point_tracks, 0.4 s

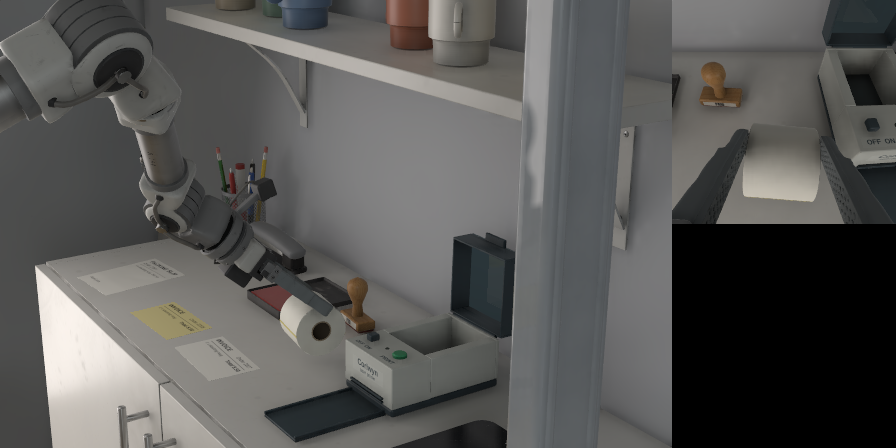R -33 100 1525, 70 53 48, 39 28 -88, 64. Camera 1532, -1 -95 -31
0: (245.9, 250.9, 1.468)
1: (299.9, 286.0, 1.562)
2: (322.7, 306.9, 1.489)

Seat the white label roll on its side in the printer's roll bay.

0: (267.2, 201.1, 1.430)
1: (320.3, 239.5, 1.524)
2: (344.8, 256.4, 1.459)
